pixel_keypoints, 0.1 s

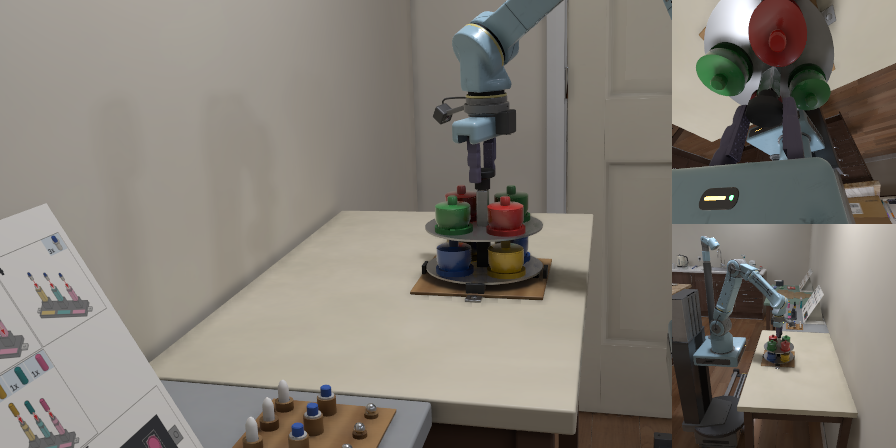R 240 -86 1348, 6 97 24, 59 -23 77, 38. Base. Camera 1287, -6 -97 -24

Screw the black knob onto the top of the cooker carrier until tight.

R648303500642421503657413497 B500500500
